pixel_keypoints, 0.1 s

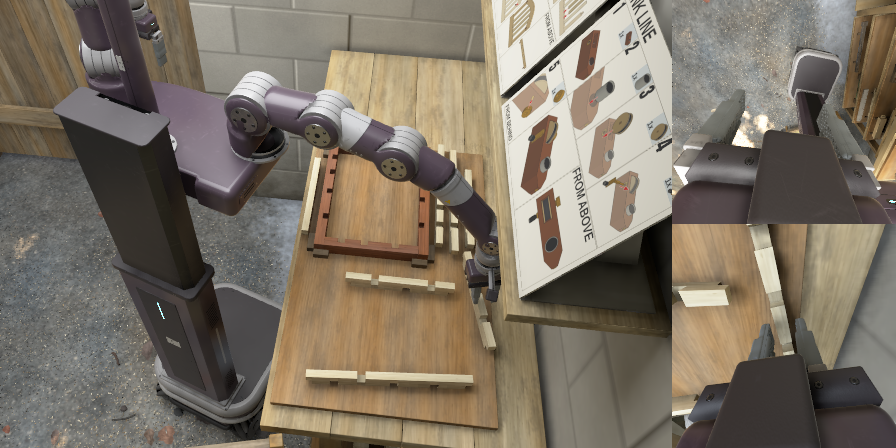R 351 171 1437, 8 65 76, 99 -10 -1, 30. L -514 -459 1635, -2 62 78, 90 35 -25, 94. Base. Camera 1302, 2 -62 -78

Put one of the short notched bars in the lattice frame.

R651561500635607500656604500 L300188500328255500294238500 B500500500
